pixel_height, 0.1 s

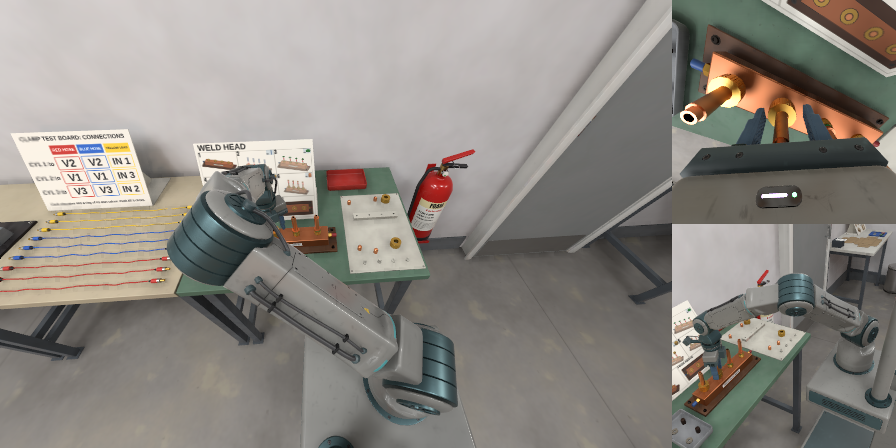R -213 603 486, 0 100 1, 82 -1 57, 52. Base. Head -2 50. Camera 678, 0 76 65, 100 0 0

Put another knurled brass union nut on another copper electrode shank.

R271222108 B500500500 E501500
